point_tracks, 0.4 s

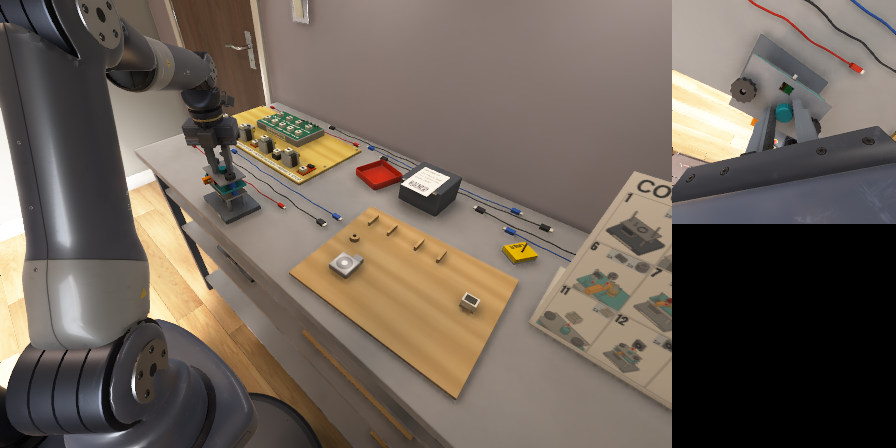R -281 -138 758, 0 74 67, 100 -1 1, 25. Base. Camera 522, 0 -74 -67
0: (208.1, 120.4, 0.678)
1: (212.5, 167.3, 0.758)
2: (230.6, 167.2, 0.758)
base: (0.000, 0.000, 0.000)

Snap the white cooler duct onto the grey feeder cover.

0: (207.8, 113.3, 0.663)
1: (212.4, 161.9, 0.743)
2: (230.8, 161.8, 0.743)
